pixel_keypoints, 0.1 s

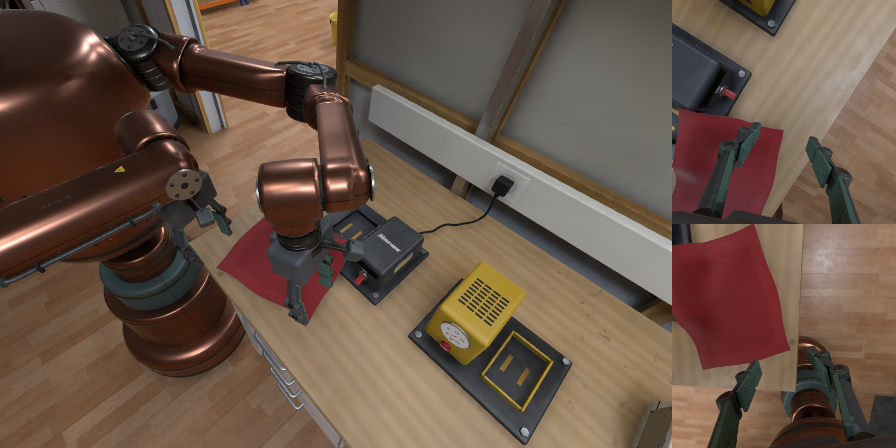R -261 39 683, 0 58 82, -50 71 -50, 75. L -41 136 609, 6 67 74, -50 67 -55, 75. Camera 1557, 3 -62 -78

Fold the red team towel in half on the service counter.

R361492552394516543364565547 L462576555454647569480587555
